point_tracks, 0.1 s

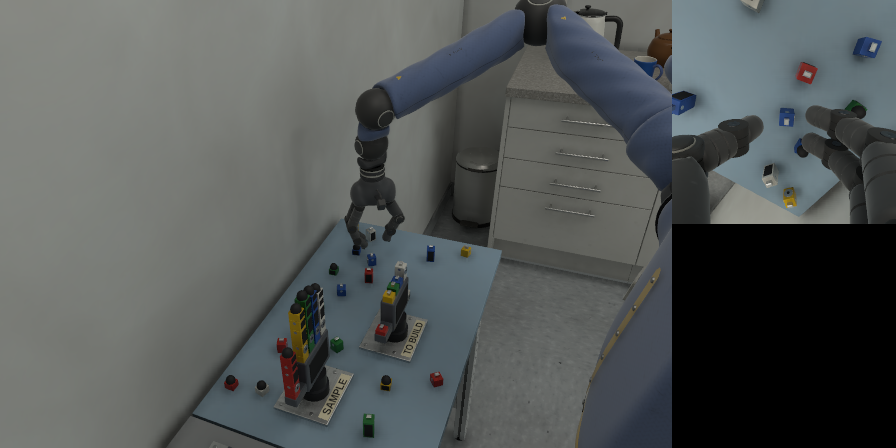R 99 31 1463, 6 82 56, -99 14 -9, 40, tips 0 -32 176, 15 30 178, -15 30 178. Base. Camera 941, -4 -83 -55
0: (372.1, 195.5, 1.395)
1: (384.8, 233.6, 1.466)
2: (362.0, 236.9, 1.460)
3: (0.000, -0.032, 0.176)
4: (0.015, 0.030, 0.178)
5: (-0.015, 0.030, 0.178)
base: (0.000, 0.000, 0.000)

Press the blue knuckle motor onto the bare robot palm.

0: (371.6, 202.5, 1.425)
1: (383.3, 240.5, 1.493)
2: (360.5, 240.6, 1.497)
